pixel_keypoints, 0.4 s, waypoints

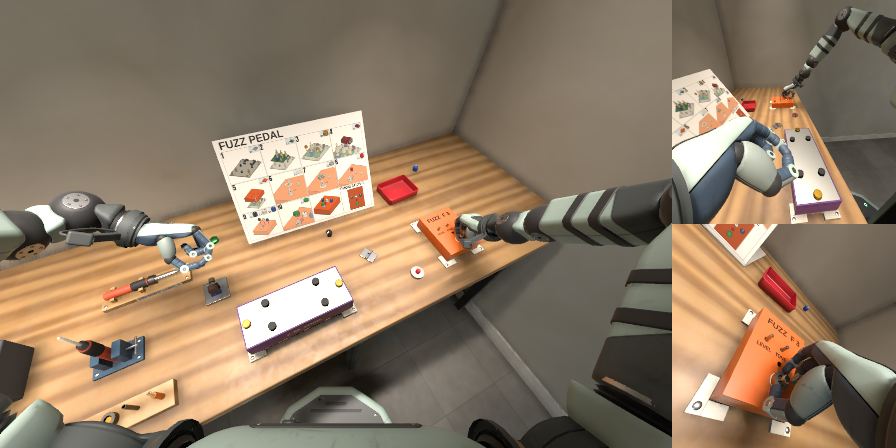R 354 41 733, 0 62 79, -9 -78 62, 11, tips 16 23 90, 14 56 92, 5 38 60, -8 35 54. L -242 79 465, 51 84 17, -75 53 -40, 0, tips 14 -34 90, 16 -42 92, 5 -37 56, -8 -35 50. Base. Head 0 52. Camera 646, 0 -62 -78

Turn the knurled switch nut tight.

R640479500623525504621515497t486500500i512498500m500500500r500500499 L326479500362568500372558500t501497498i501503498m500500500r500500500 B500500500 E500500
